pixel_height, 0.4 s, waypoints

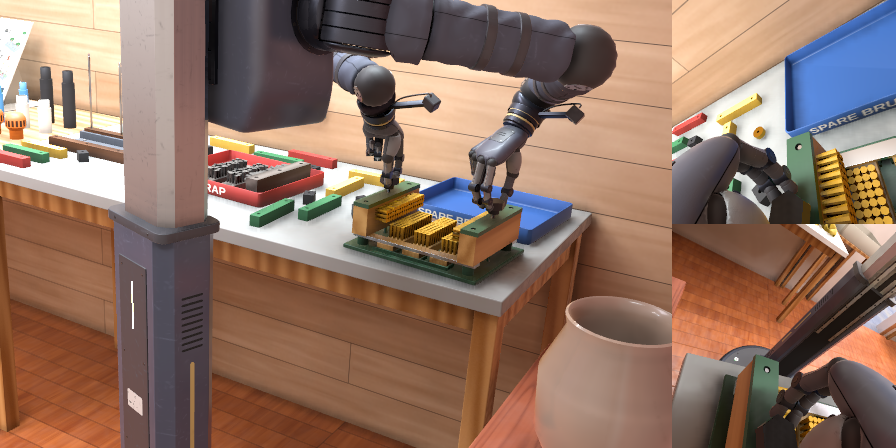R 314 433 1441, 1 100 -2, -82 0 -57, 28, tips 15 25 124, 24 68 125, 7 68 125, -10 43 56, -22 42 51. L 130 434 1567, 3 100 0, -26 1 -97, 28, tips 15 -26 124, 24 -69 125, 6 -69 125, -10 -43 56, -22 -42 51. Base. Camera 561, 2 32 95, 100 -6 0

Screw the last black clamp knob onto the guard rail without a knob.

R493203121502533500485t502518495i499491498m500492497r500499500l500500500 L388179120500533504485t502482495i499509498m500509497r500500500l501500500 B500500500
